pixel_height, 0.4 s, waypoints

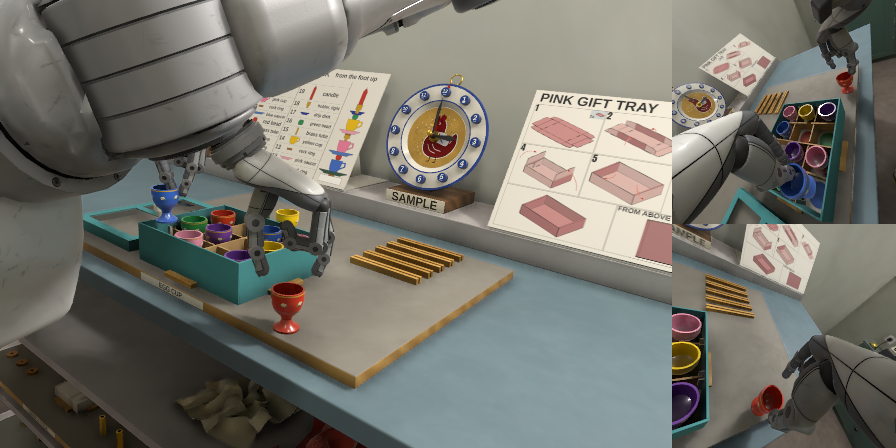R -39 246 623, 0 100 -1, 99 0 12, 32, tips 13 17 134, 16 84 135, 7 47 80, -11 43 71. L -231 209 829, -2 100 0, -99 -2 -11, 0, tips 17 -42 134, 18 -57 136, 7 -48 71, -11 -45 63. Camera 349, 2 29 96, 100 -7 0

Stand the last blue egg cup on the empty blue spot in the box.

R288275088501501500501t500500500i500500500m500500500r500500499 L178206106499500503500t501493498i501506498m500500500r500500500
